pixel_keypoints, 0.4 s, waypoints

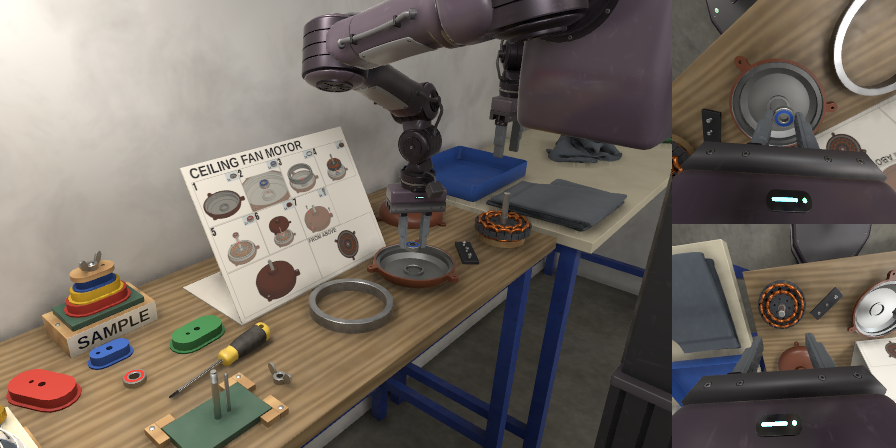R 389 -171 1261, -2 91 41, -70 28 -65, 61. L 158 36 1136, -1 92 40, -99 5 -13, 31. Base. Camera 577, 1 -91 -41

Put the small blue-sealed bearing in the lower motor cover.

R677344524678414523661425524 L581468525573547526582546522 B500500500
